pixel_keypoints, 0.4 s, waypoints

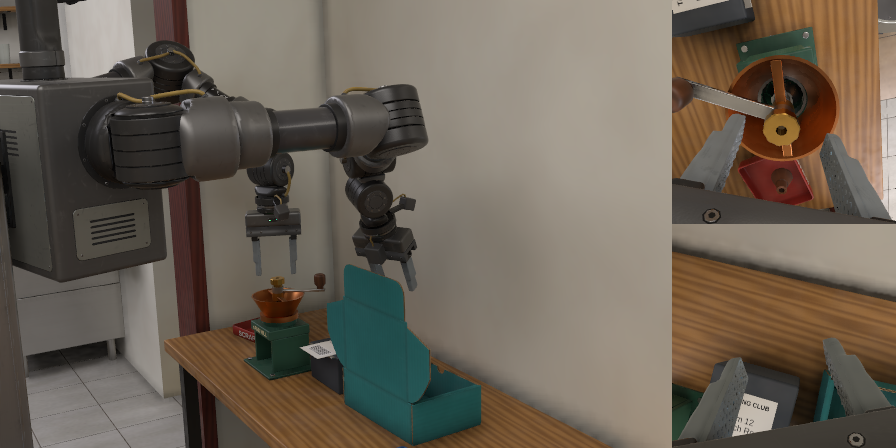R 118 112 1742, 28 81 52, 82 8 -57, 60. L -124 91 1831, 4 98 20, -100 5 -5, 60. Base. Camera 664, -4 -98 -20

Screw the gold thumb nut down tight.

R544511500 L415442485 B500500500
